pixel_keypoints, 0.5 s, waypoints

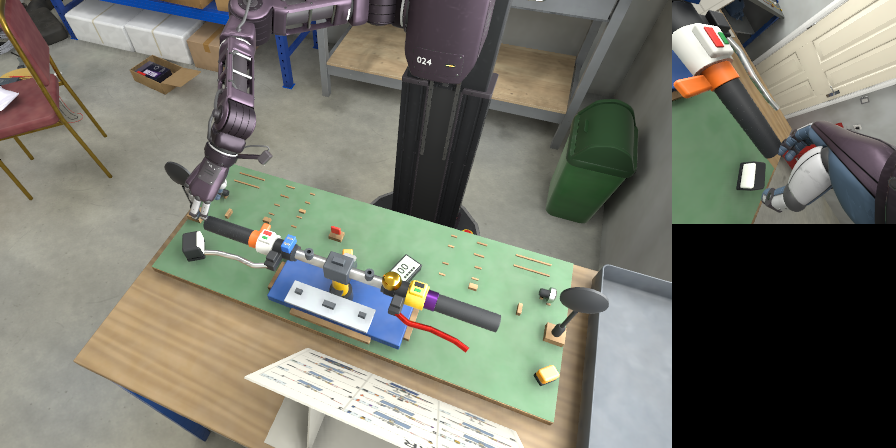R -267 -39 924, -27 45 85, -42 74 -52, 43, tips 13 11 104, 20 65 105, 5 68 106, -8 34 55, -18 33 50. Base. Camera 1725, -5 -59 -80

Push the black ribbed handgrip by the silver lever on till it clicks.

R376427499384457501366493496t500500500i512505499m500500500r500500500l500500500 B500500500
